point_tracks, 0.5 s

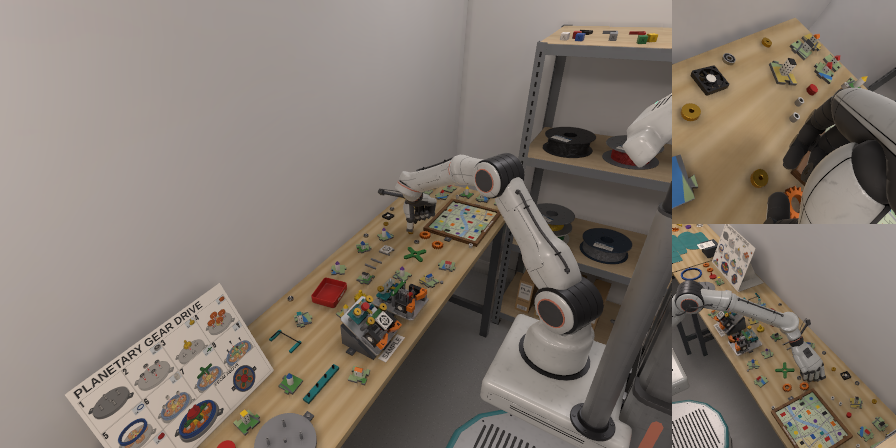R 315 11 1726, 8 85 52, 43 -50 75, 16, tips 24 40 155, 24 93 157, 9 62 105, -14 58 94, -31 55 85. Base. Camera 1004, -8 -84 -54
0: (413.6, 199.6, 1.663)
1: (411.7, 228.0, 1.712)
2: (414.3, 223.5, 1.739)
3: (0.024, 0.040, 0.155)
4: (0.024, 0.093, 0.157)
5: (0.009, 0.062, 0.105)
6: (-0.014, 0.058, 0.094)
7: (-0.031, 0.055, 0.085)
base: (0.000, 0.000, 0.000)

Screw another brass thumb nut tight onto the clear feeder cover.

0: (414.3, 199.0, 1.672)
1: (412.4, 227.0, 1.723)
2: (415.2, 222.5, 1.750)
3: (0.025, 0.040, 0.155)
5: (0.008, 0.062, 0.105)
7: (-0.030, 0.055, 0.085)
